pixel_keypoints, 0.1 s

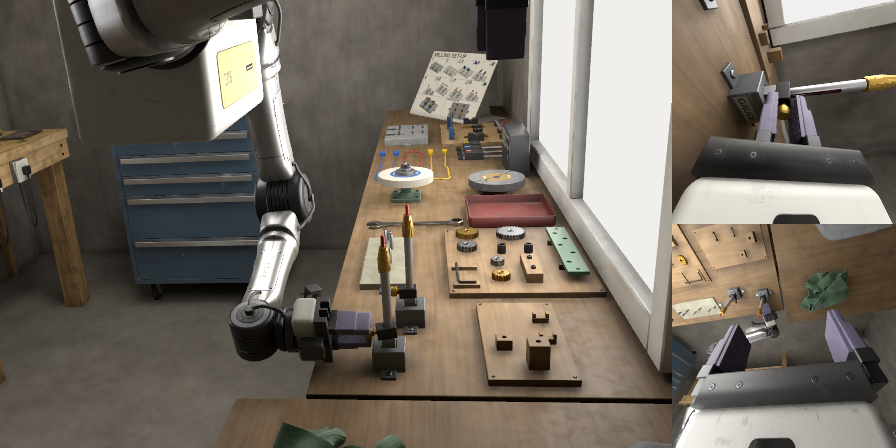R 181 -201 746, 7 94 33, -10 33 -94, 94. L 42 163 1033, 99 -3 -15, -11 -77 -63, 17. Camera 555, -7 -94 -33

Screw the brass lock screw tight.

R662100500 L451657499526652498527661501
